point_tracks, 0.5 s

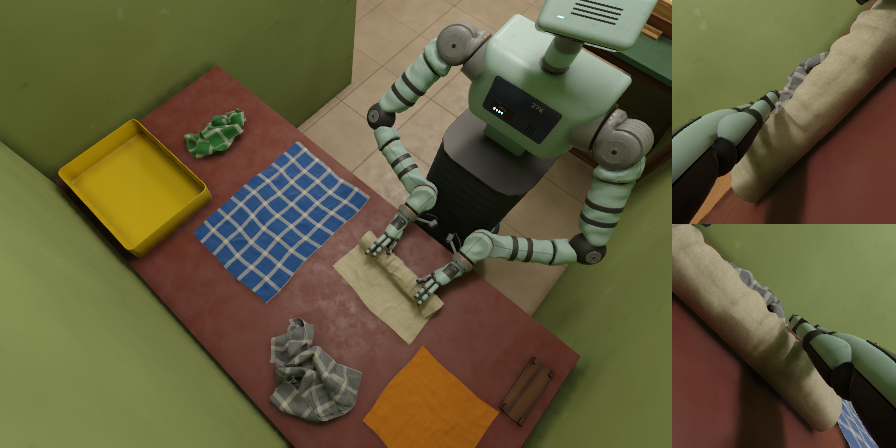R 151 71 1250, -36 65 67, -64 35 -68, 25, tips 47 87 63, 23 121 81, 3 129 86. L 281 199 1195, -36 65 67, 64 -35 68, 25, tips 48 -87 63, 23 -121 82, 3 -129 85. Base. Camera 1178, 1 -40 -91
0: (400.4, 220.7, 1.169)
1: (386.6, 242.6, 1.265)
2: (378.6, 248.2, 1.235)
3: (0.047, 0.087, 0.063)
4: (0.023, 0.121, 0.081)
5: (0.003, 0.129, 0.086)
10: (449.8, 265.9, 1.114)
11: (431.4, 285.1, 1.210)
12: (424.1, 292.1, 1.179)
13: (0.048, -0.087, 0.063)
14: (0.023, -0.121, 0.082)
15: (0.003, -0.129, 0.085)
base: (0.000, 0.000, 0.000)

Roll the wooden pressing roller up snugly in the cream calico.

0: (400.6, 221.2, 1.172)
1: (386.7, 243.0, 1.268)
2: (378.8, 248.6, 1.237)
10: (449.1, 266.4, 1.116)
11: (431.1, 285.6, 1.212)
12: (423.9, 292.5, 1.182)
13: (0.047, -0.087, 0.063)
14: (0.022, -0.120, 0.082)
